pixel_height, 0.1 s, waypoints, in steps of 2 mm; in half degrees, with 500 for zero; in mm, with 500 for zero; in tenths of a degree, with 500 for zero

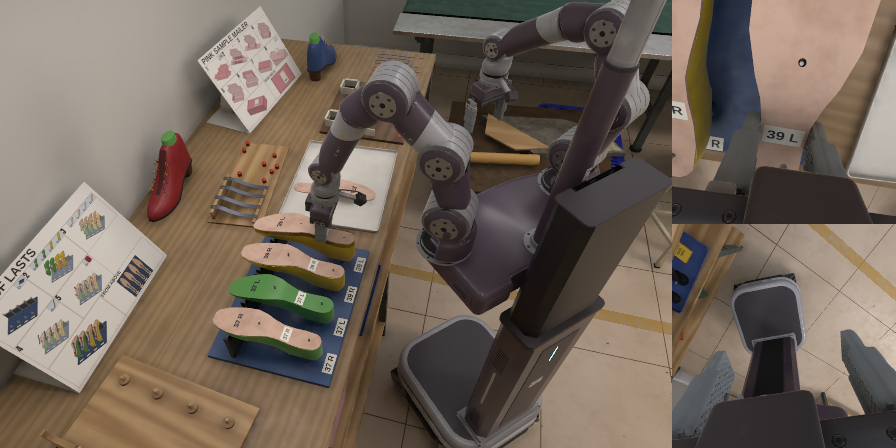R 372 836 1106, 0 100 0, 88 0 48, 94. L -75 968 835, -8 100 1, 27 1 96, 39. Base. Camera 1946, -3 75 66, 100 4 0

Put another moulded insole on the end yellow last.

R483120555 L323232486500501500491 B501500500
